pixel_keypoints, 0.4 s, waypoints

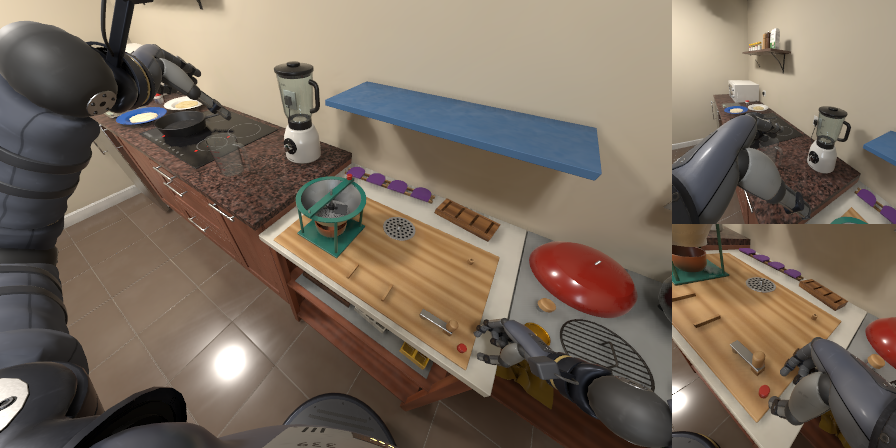R 330 273 509, -37 56 74, 26 -71 66, 19, tips 15 23 124, 15 70 125, 6 43 74, -10 40 66, -22 39 60. L -233 -238 407, 40 -5 92, 62 75 -23, 96, tips 15 12 123, 21 -106 124, 4 -106 125, -13 -107 122, -28 -104 102. Base. Camera 1483, 0 -69 -73

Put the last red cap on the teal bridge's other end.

R674668579628695565627669563t500500500i500500500m500500500r500500500l500500500 L289238500 B500500500
